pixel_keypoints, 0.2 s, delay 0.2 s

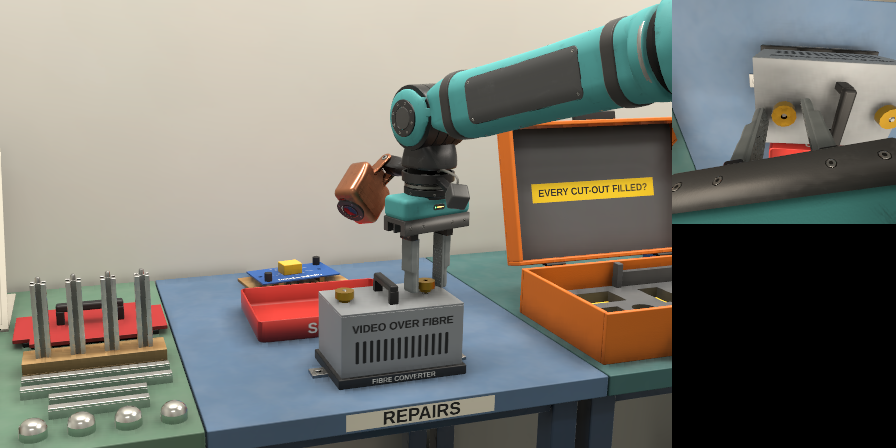R 122 77 1151, 0 97 23, -84 12 -53, 38. Camera 454, 0 -97 -23

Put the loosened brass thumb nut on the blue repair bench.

R590453500590578494585584506
